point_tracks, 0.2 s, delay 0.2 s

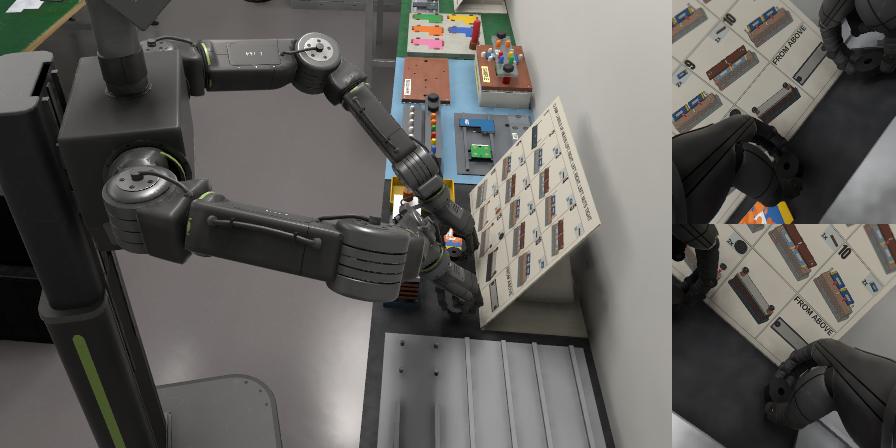R 222 153 1194, 1 78 63, 99 6 -9, 24, tips 13 21 104, 20 57 105, 5 58 105, -8 34 54, -18 33 48. L 240 58 1313, 1 77 63, -93 -22 28, 24, tips 13 -21 104, 20 -59 105, 5 -58 105, -8 -34 53, -17 -33 48. Base. Camera 899, -1 -78 -63
0: (462.0, 257.7, 1.118)
1: (442.6, 304.8, 1.196)
2: (466.8, 306.6, 1.192)
3: (0.013, 0.021, 0.104)
4: (0.020, 0.057, 0.105)
5: (0.005, 0.058, 0.105)
6: (-0.008, 0.034, 0.054)
7: (-0.018, 0.033, 0.048)
10: (459.2, 204.7, 1.237)
11: (441.9, 248.8, 1.319)
12: (463.4, 253.8, 1.307)
13: (0.013, -0.021, 0.104)
14: (0.020, -0.059, 0.105)
15: (0.005, -0.058, 0.105)
16: (-0.008, -0.034, 0.053)
17: (-0.017, -0.033, 0.048)
base: (0.000, 0.000, 0.000)

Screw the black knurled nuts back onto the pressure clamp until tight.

0: (459.6, 209.1, 1.059)
1: (443.7, 262.4, 1.136)
2: (460.5, 263.5, 1.133)
3: (0.014, 0.036, 0.100)
4: (0.019, 0.050, 0.103)
5: (0.005, 0.050, 0.102)
6: (-0.008, 0.034, 0.051)
7: (-0.017, 0.034, 0.047)
10: (460.0, 157.7, 1.182)
11: (445.5, 207.7, 1.262)
12: (460.5, 210.7, 1.254)
13: (0.014, -0.032, 0.101)
14: (0.019, -0.052, 0.104)
15: (0.005, -0.051, 0.103)
16: (-0.008, -0.034, 0.050)
17: (-0.017, -0.033, 0.045)
